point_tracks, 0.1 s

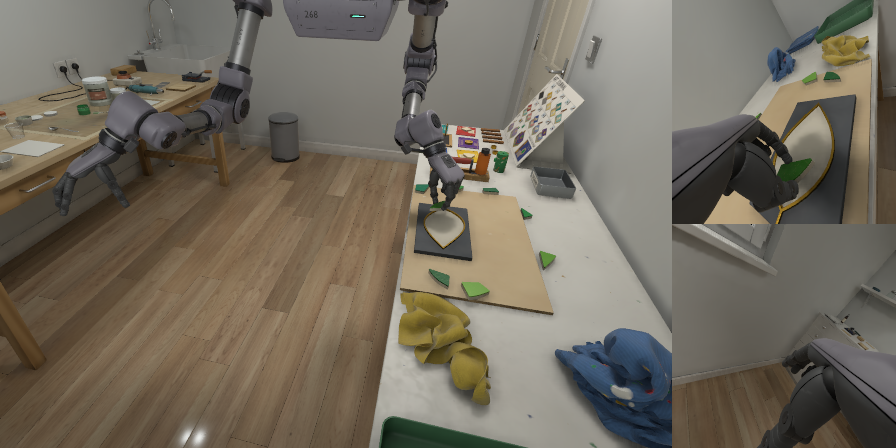R -533 -41 865, -6 90 43, -90 13 -41, 96, tips 15 -12 123, 26 105 124, 5 106 125, -16 106 122, -40 102 103. L 301 -60 1121, 0 85 52, -58 -43 70, 11, tips 15 -29 124, 22 -65 125, 5 -45 64, -12 -42 57, -28 -39 52. Base. Camera 620, 2 -84 -55
0: (82.4, 151.6, 0.813)
1: (123.7, 201.8, 0.888)
2: (63.1, 207.7, 0.841)
3: (0.015, -0.012, 0.123)
4: (0.026, 0.105, 0.124)
5: (0.005, 0.106, 0.125)
6: (-0.016, 0.106, 0.122)
7: (-0.040, 0.102, 0.103)
10: (446.0, 162.9, 1.059)
11: (435.7, 199.9, 1.132)
12: (444.0, 204.1, 1.110)
13: (0.015, -0.029, 0.124)
14: (0.022, -0.065, 0.125)
15: (0.005, -0.045, 0.064)
16: (-0.012, -0.042, 0.057)
17: (-0.028, -0.039, 0.052)
base: (0.000, 0.000, 0.000)

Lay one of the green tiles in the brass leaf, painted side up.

0: (82.3, 151.6, 0.812)
1: (123.6, 201.8, 0.888)
2: (63.0, 207.7, 0.841)
10: (445.4, 164.9, 1.062)
11: (436.5, 202.4, 1.131)
12: (441.8, 205.1, 1.117)
13: (0.016, -0.037, 0.123)
14: (0.021, -0.057, 0.123)
17: (-0.027, -0.039, 0.052)
